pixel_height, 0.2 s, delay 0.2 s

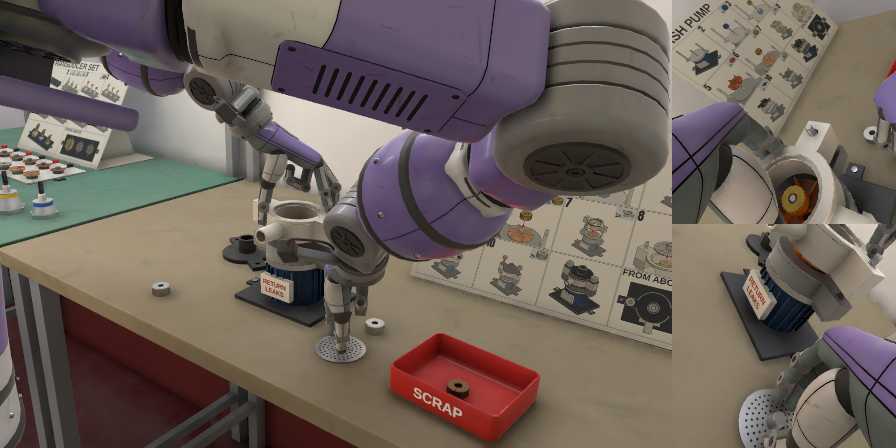R 15 393 677, 0 100 -1, -6 1 100, 25, tips 15 27 124, 23 67 125, 6 67 125, -10 40 66. L -50 278 823, 2 100 -4, -97 1 -25, 84, tips 13 3 125, 23 -98 127, 5 -95 126, -10 -43 56. Base. Camera 416, 1 33 94, 100 -3 0

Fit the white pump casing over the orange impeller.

R339334023500500500501t500500500i500500500m500500500r500500500 L296215135500500500485t503476501i500508502m502514499r500500500 B500500500
